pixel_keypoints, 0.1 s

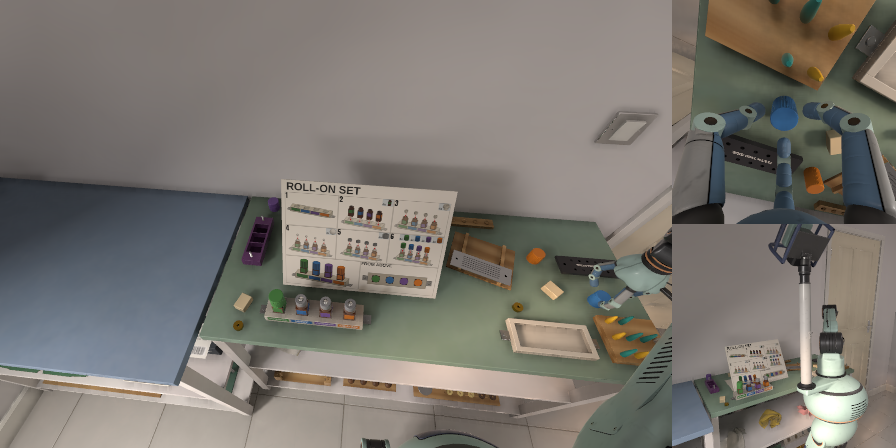R 701 181 766, -1 63 78, -98 -15 11, 50, tips 0 -33 147, 29 17 147, -29 16 147. Base. Camera 1562, 0 -62 -78

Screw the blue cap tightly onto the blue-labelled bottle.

R802571511780608510750601510t500500500i500500500m499500500 B500500500
